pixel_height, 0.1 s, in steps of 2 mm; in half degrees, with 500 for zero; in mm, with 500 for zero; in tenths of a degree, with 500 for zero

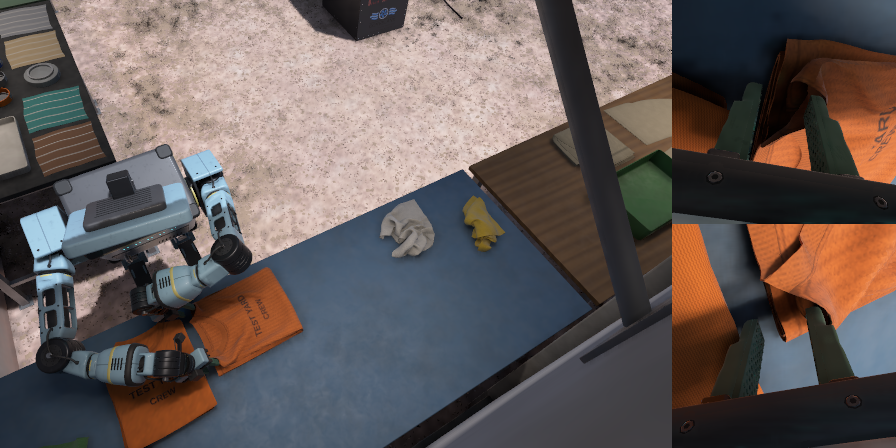R -316 1473 422, 39 89 23, 76 -45 46, 33. L -426 1473 610, 39 89 23, 76 -45 47, 34. Base. Camera 2323, 5 83 56, 100 -6 0

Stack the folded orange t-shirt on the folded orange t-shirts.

R205367428495500509500 L181311428495500509500 B500500500
